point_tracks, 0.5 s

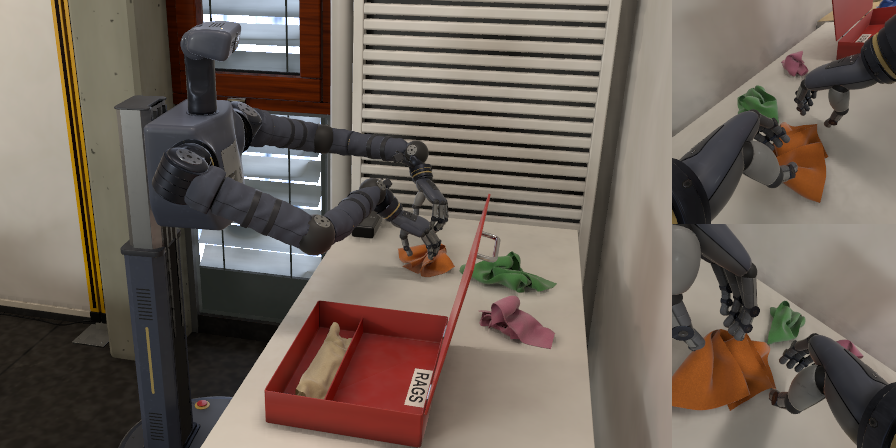R 230 75 2142, 16 87 46, 96 -3 -27, 43, tips 15 18 124, 21 76 125, 4 76 125, -13 77 121, -28 79 109. L 246 7 2229, -26 96 11, -71 -27 65, 32, tips 15 -23 124, 21 -70 125, 4 -71 125, -12 -71 122, -28 -73 109. Base. Camera 1747, 0 -93 -38
0: (414.7, 211.7, 2.087)
1: (408.1, 250.7, 2.151)
2: (431.2, 250.1, 2.134)
3: (0.015, 0.018, 0.124)
4: (0.021, 0.076, 0.125)
5: (0.004, 0.076, 0.125)
6: (-0.013, 0.077, 0.121)
7: (-0.028, 0.079, 0.109)
10: (433.4, 184.7, 2.216)
11: (414.8, 223.0, 2.246)
12: (429.1, 228.0, 2.212)
13: (0.015, -0.023, 0.124)
14: (0.021, -0.070, 0.125)
15: (0.004, -0.071, 0.125)
16: (-0.012, -0.071, 0.122)
17: (-0.028, -0.073, 0.109)
base: (0.000, 0.000, 0.000)

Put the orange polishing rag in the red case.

0: (418.1, 219.9, 2.106)
1: (411.3, 257.5, 2.173)
2: (433.6, 259.2, 2.148)
3: (0.015, 0.017, 0.124)
10: (449.2, 189.2, 2.196)
11: (425.4, 224.4, 2.235)
12: (438.3, 231.8, 2.200)
15: (0.004, -0.070, 0.125)
base: (0.000, 0.000, -0.001)
